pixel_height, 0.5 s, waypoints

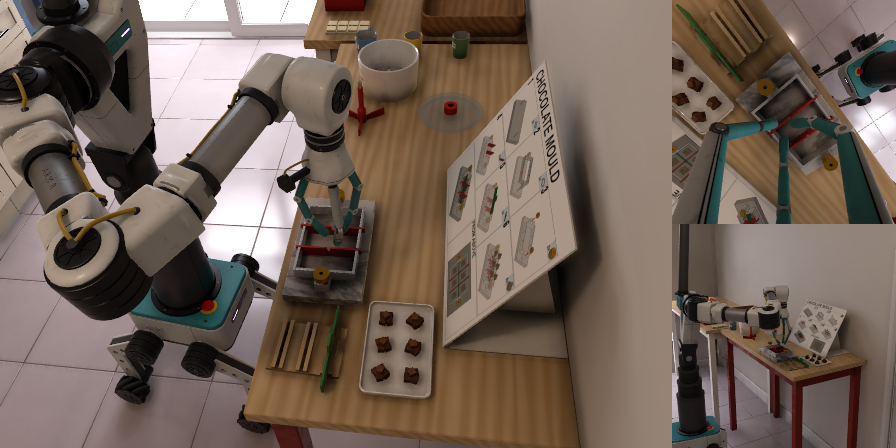R -65 761 678, -1 100 -2, -21 2 98, 22, tips 0 -17 199, 15 9 199, -15 8 199. Base. Camera 847, -6 74 67, 100 8 0

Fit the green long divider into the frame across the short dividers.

R326296094502397501499t500500500i500500500m500500500 B500500500
